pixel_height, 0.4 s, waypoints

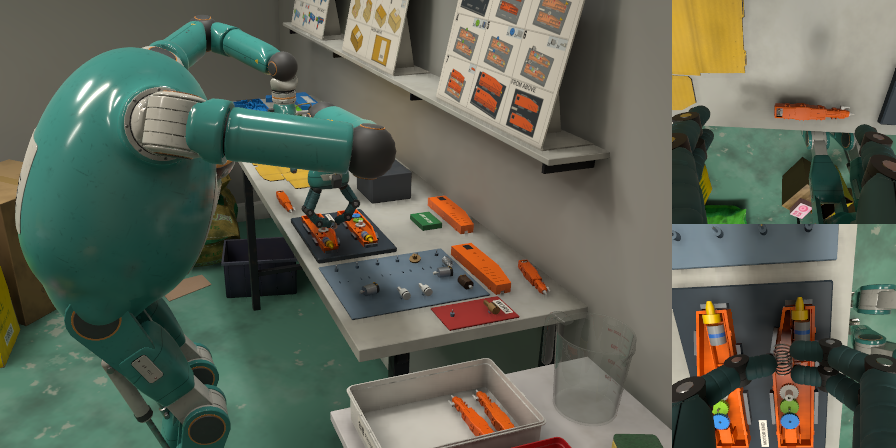R -18 609 1414, 6 99 -10, -95 3 -30, 10, tips 0 -15 129, 12 13 130, -12 13 131. L -137 555 1727, -1 100 0, 30 0 -95, 126, tips 0 75 145, 12 -74 147, -12 -74 147. Base. Camera 661, -1 39 92, 100 2 0

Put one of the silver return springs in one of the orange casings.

R323233029498501501490t500503498i500498499m500497499 L285157106
